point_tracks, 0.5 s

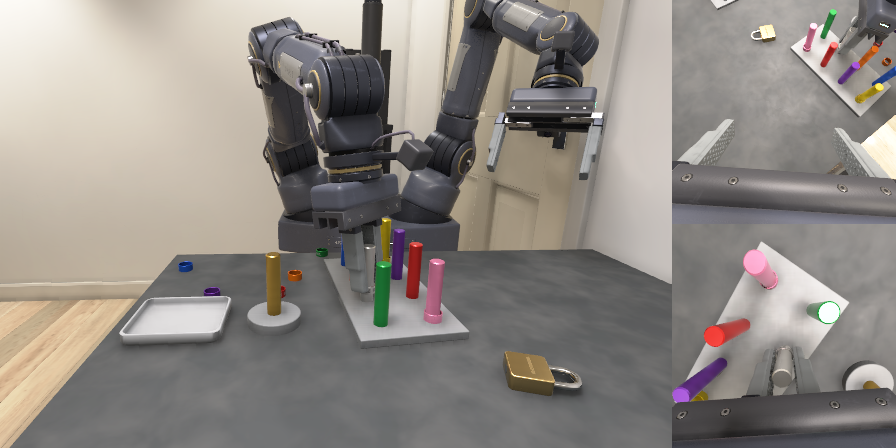R 37 66 480, 12 98 18, -66 21 -72, 19. L 288 -84 565, -34 91 -25, -82 -16 54, 110. Camera 226, 2 -97 -26
0: (354.9, 179.2, 0.458)
1: (374.9, 272.0, 0.494)
2: (355.4, 282.1, 0.466)
10: (552.3, 95.9, 0.595)
11: (488.4, 161.0, 0.600)
12: (587.9, 168.6, 0.530)

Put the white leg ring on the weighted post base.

0: (355.1, 188.6, 0.461)
1: (378.7, 278.0, 0.503)
2: (350.5, 293.2, 0.462)
10: (552.1, 95.9, 0.595)
11: (488.2, 161.1, 0.600)
12: (587.7, 168.5, 0.530)
